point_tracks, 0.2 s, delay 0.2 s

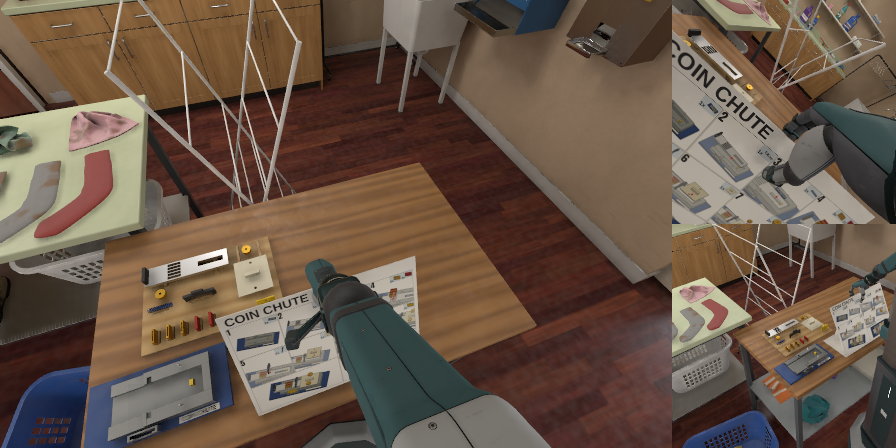R -28 146 607, 2 57 82, -33 -77 54, 49, tips 15 15 125, 21 79 126, 4 78 125. Base. Head 85 55. Camera 825, 0 -57 -82
0: (317.2, 268.2, 0.509)
1: (326.3, 309.9, 0.589)
2: (316.2, 279.6, 0.626)
3: (0.015, 0.015, 0.125)
4: (0.021, 0.079, 0.126)
5: (0.004, 0.078, 0.125)
base: (0.000, 0.000, 0.000)
head: (1.482, 0.958)

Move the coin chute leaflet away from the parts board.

0: (317.2, 268.2, 0.509)
1: (325.1, 306.2, 0.593)
2: (317.3, 282.9, 0.622)
3: (0.015, 0.022, 0.125)
4: (0.021, 0.069, 0.126)
5: (0.004, 0.070, 0.125)
head: (1.481, 0.959)
